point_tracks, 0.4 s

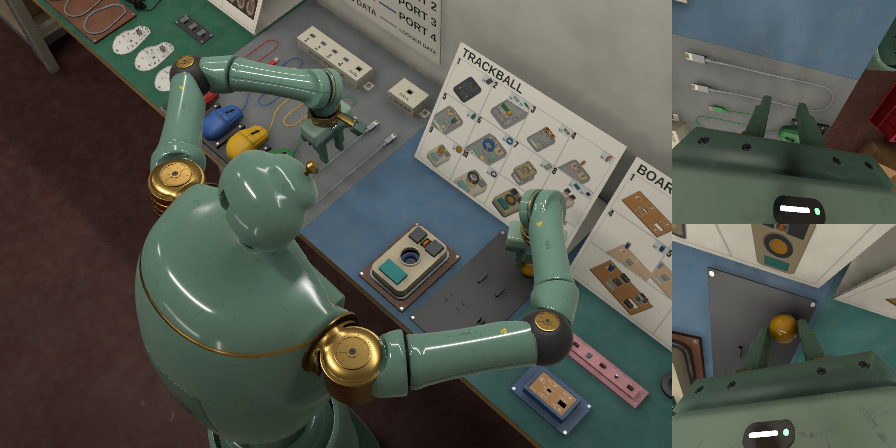R 407 83 1690, 10 52 85, 95 20 -23, 38. L -10 -162 1802, 10 53 84, -72 62 -31, 36. Base. Camera 1551, -9 -53 -84
0: (536.5, 233.3, 1.588)
1: (516.1, 259.9, 1.697)
2: (544.2, 265.7, 1.683)
10: (324.8, 115.6, 1.701)
11: (321.5, 157.7, 1.793)
12: (339.7, 142.9, 1.810)
base: (0.000, 0.000, 0.000)

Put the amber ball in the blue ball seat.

0: (537.1, 230.2, 1.578)
1: (525.6, 259.1, 1.682)
2: (535.6, 261.1, 1.677)
10: (324.7, 115.6, 1.701)
11: (321.4, 157.7, 1.793)
12: (339.7, 142.9, 1.810)
